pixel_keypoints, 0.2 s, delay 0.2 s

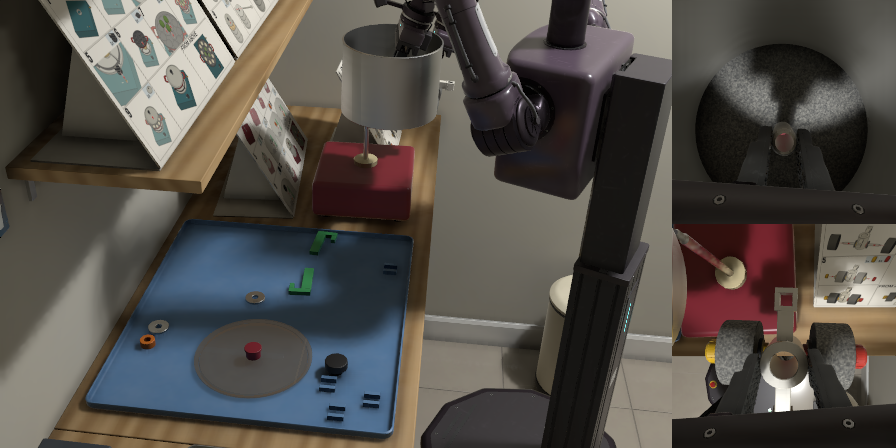R 219 -350 1952, -31 83 46, 8 -46 89, 41. L 120 -321 1760, -34 79 51, 4 -53 85, 21. Base. Camera 1008, 1 -85 -52

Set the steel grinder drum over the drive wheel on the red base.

R616237511598312513597301508 L567190509547261508546266518 B500500500
